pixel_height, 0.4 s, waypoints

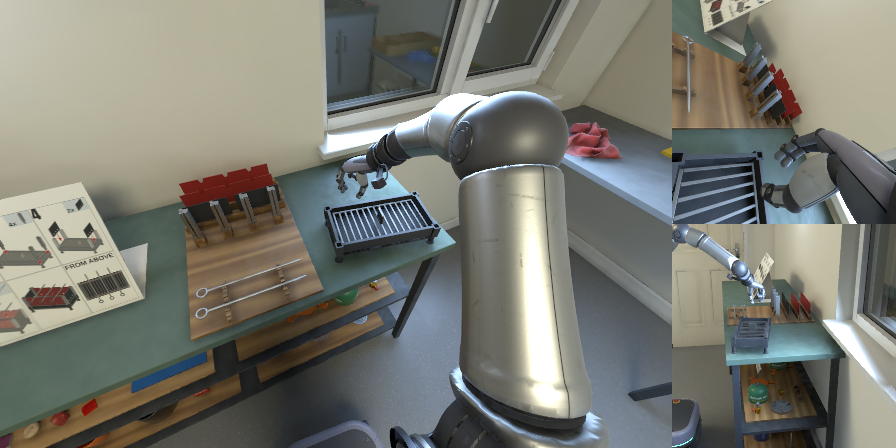R 39 450 517, -5 100 2, -82 -5 56, 30, tips 12 18 104, 20 61 105, 6 61 105, -8 33 55. Base. Head -18 48. Camera 623, 0 74 67, 100 0 0

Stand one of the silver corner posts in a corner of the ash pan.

R330185195480561520501t500500500i500501500m500500500r500500500
